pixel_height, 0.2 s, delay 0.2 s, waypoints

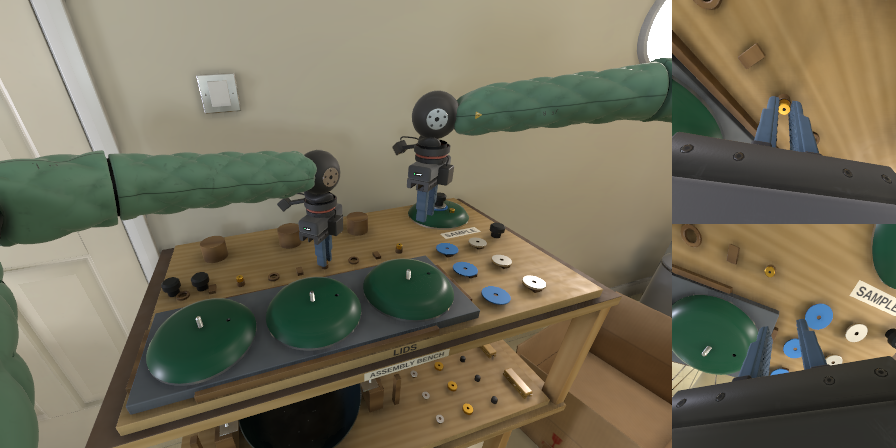R 187 313 621, 0 100 0, 63 0 78, 30. L -45 407 594, 0 100 0, 48 0 87, 14. Base. Camera 455, -2 47 88, 100 4 0

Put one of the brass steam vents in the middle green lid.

R423213139500498500500 L323256052499500500494 B500500500
